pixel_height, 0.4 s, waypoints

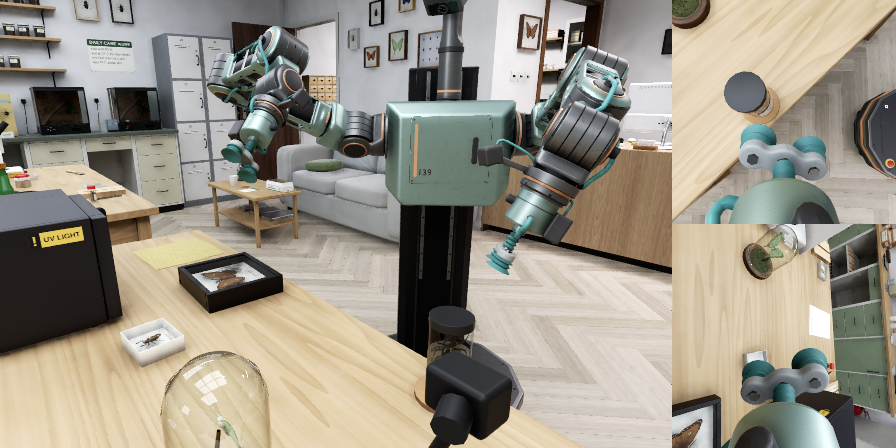R -154 99 689, -28 63 -73, -36 -77 -52, 40. L 215 217 553, -46 89 1, 32 16 94, 40. Camera 384, 0 27 96, 100 1 0

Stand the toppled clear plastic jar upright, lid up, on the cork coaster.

R239165285 L536244189509500533500
